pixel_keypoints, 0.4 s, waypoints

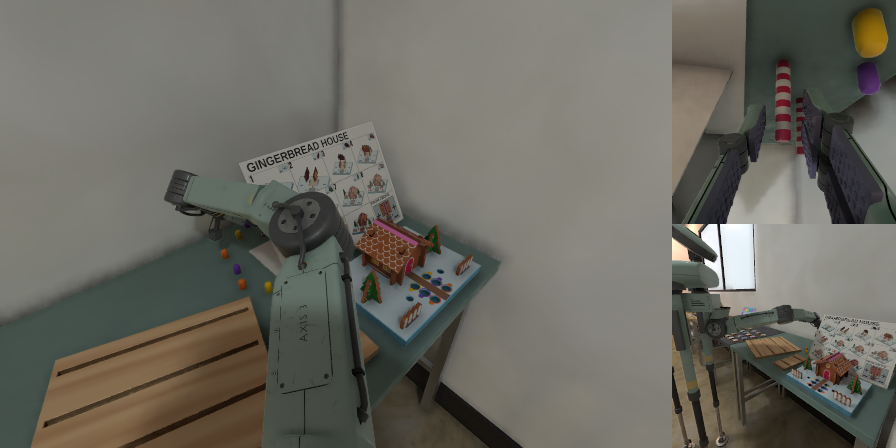R -211 -10 853, 40 24 89, -83 -32 46, 29. Base. Camera 539, 0 -82 -57

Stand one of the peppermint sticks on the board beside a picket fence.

R393475500427496506420491494 B500501500
